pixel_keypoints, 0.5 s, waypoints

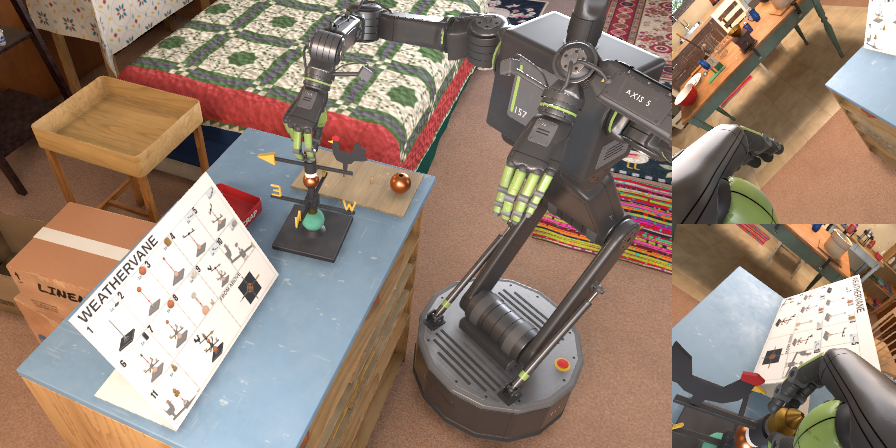R -53 -159 1330, 2 74 67, -48 59 -64, 16, tips 11 31 124, 24 59 125, 6 65 125, -10 43 56, -22 42 51. L 305 -54 1022, 1 72 69, 59 -56 58, 96, tips 15 12 123, 21 -106 124, 4 -106 125, -13 -107 122, -28 -104 102. Base. Camera 1059, -1 -72 -69

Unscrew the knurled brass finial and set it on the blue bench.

R471319501483383502463397500t503491500i499516500m500507500r500498508l501498505 L692364500 B500500500
